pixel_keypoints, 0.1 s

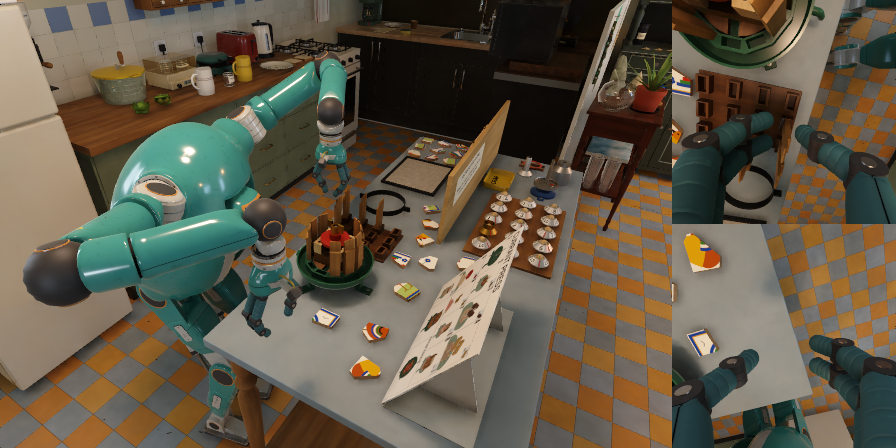R -119 186 821, -1 83 56, -71 40 -59, 45, tips 0 -32 145, 12 31 147, -12 31 147. L -14 -104 1227, 0 83 56, -93 -20 30, 19, tips 0 19 145, 12 -18 146, -12 -18 146. Base. Camera 803, 1 -82 -57

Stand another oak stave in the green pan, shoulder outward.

R434570500451627498427650502t500501500i500500500m500500500 L500388541493439541506444537t500500500i500499500m500499500 B500500500
